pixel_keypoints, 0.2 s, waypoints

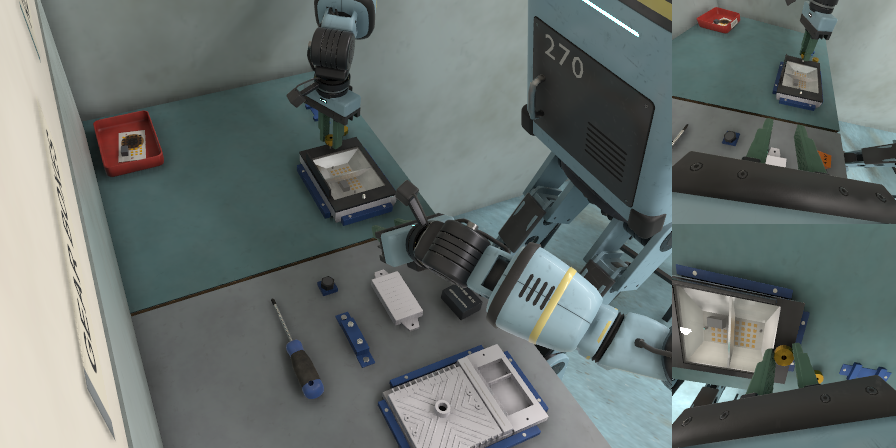R -11 -178 1292, -2 69 72, -74 -50 45, 25. L 87 8 1018, -35 -15 92, 91 -27 30, 30. Base. Camera 873, 2 -69 -72

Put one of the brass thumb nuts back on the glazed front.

R495302504498378508490372500 L587525500
